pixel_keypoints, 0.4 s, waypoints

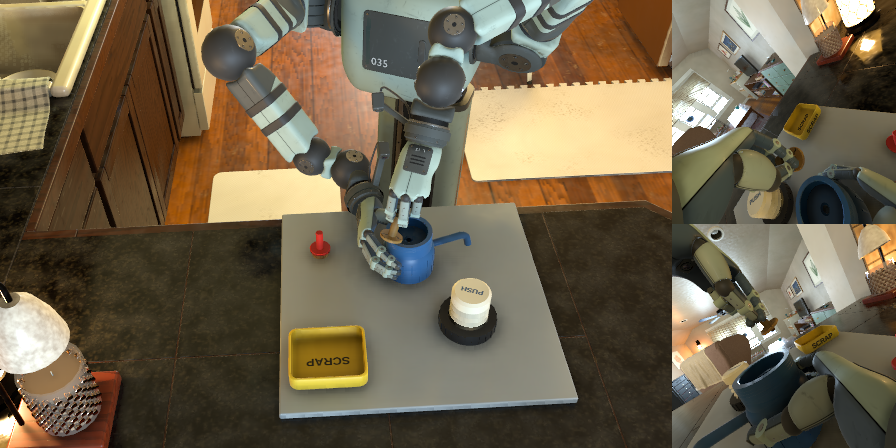R 115 39 1152, 81 49 -30, -57 57 -59, 73, tips 13 -3 105, 17 83 105, 3 82 107, -11 82 104. L 92 -11 1069, -6 71 70, 30 -66 69, 0, tips 13 -44 100, 20 -45 104, 3 -41 102, -9 -35 48. Base. Camera 1799, -3 -72 -69

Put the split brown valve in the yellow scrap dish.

R510480498584514496558559503t500528501i498487501m501485499r501495501 L539455453529547453525561452t503485491i497511495m501507497r500499499 B500500500
